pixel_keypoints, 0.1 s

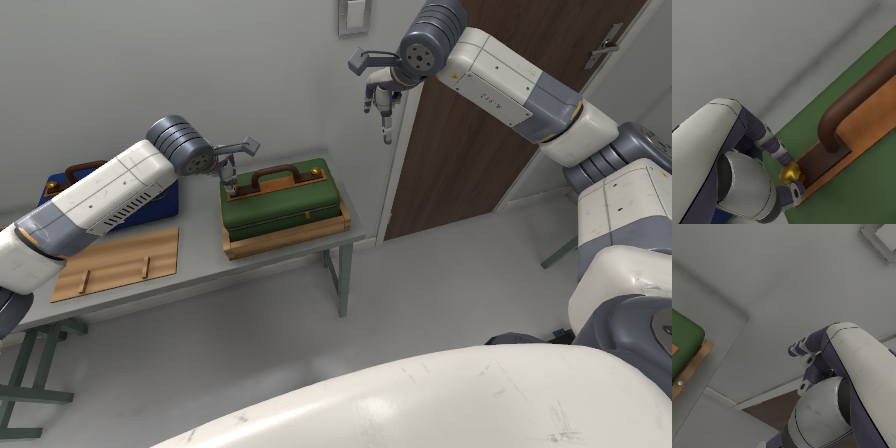R 89 -221 594, 0 59 81, -30 -77 57, 72, tips 15 -12 123, 16 105 124, 6 44 74, -10 40 66, -22 39 60. L -244 -93 649, 0 59 81, 15 80 -58, 8, tips 15 -31 125, 15 -61 126, 7 -45 63, -10 -42 56, -22 -42 51. Base. Camera 633, 0 -59 -81

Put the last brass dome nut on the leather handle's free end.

R547260500547365503533331497t500500500i500500500m500500500r500499500l501500500 L379377499397445503397435496t501485496i502515495m500500500r500500500l500500500 B500500500
